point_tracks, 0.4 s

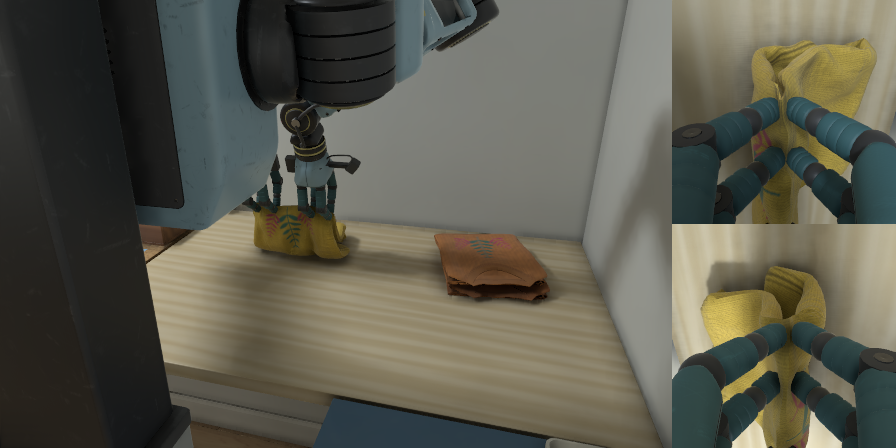R -30 -29 985, 12 75 65, -28 65 -71, 1, tips 18 -5 132, 19 12 131, -19 11 131, -19 -8 132. L -146 -42 1021, 12 75 65, 27 -65 71, 0, tips 19 8 131, 19 -9 132, -19 -6 132, -19 9 132. Base. Camera 465, -2 -93 -38
0: (311.2, 158.6, 0.908)
1: (321.5, 205.3, 0.992)
2: (318.5, 211.7, 0.978)
3: (0.018, -0.005, 0.132)
4: (0.019, 0.012, 0.131)
5: (-0.019, 0.011, 0.131)
6: (-0.019, -0.008, 0.132)
10: (252.2, 154.7, 0.943)
11: (267.2, 200.1, 1.028)
12: (263.5, 206.2, 1.013)
13: (0.019, 0.008, 0.131)
14: (0.019, -0.009, 0.132)
15: (-0.019, -0.006, 0.132)
16: (-0.019, 0.009, 0.132)
base: (0.000, 0.000, 0.000)

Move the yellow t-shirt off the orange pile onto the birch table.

0: (304.0, 181.2, 0.885)
1: (315.9, 225.7, 0.972)
2: (312.8, 232.6, 0.958)
3: (0.018, 0.026, 0.109)
4: (0.019, -0.032, 0.097)
5: (-0.019, -0.032, 0.097)
6: (-0.019, 0.034, 0.095)
10: (243.8, 176.6, 0.920)
11: (260.6, 219.9, 1.007)
12: (256.9, 226.5, 0.993)
13: (0.018, -0.023, 0.110)
14: (0.019, 0.035, 0.095)
15: (-0.019, 0.037, 0.094)
16: (-0.019, -0.033, 0.096)
